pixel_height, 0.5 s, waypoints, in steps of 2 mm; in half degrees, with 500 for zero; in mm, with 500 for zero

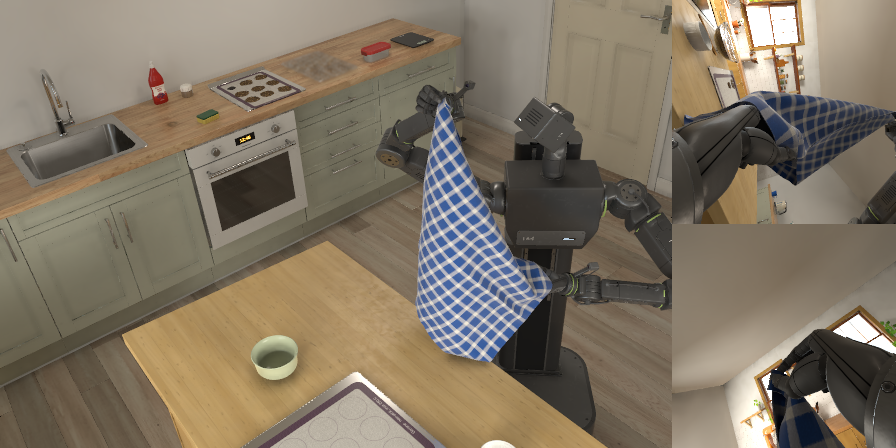R 174 611 1352, 16 -17 -97, -79 -61 -3, 0, tips 13 33 103, 14 46 104, 5 38 53, -8 36 47, -18 35 43. L 398 1099 1358, -70 -59 41, 54 -5 84, 0, tips 13 -35 105, 15 -44 106, 5 -38 53, -9 -36 47, -18 -35 43. Camera 2217, -6 56 83, 99 10 0

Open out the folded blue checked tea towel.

R415097794501502500500t501508497i501492497m500500500r500500500l500500500 L530262574500501499501t502481492i502518492m500500500r500500500l500500500
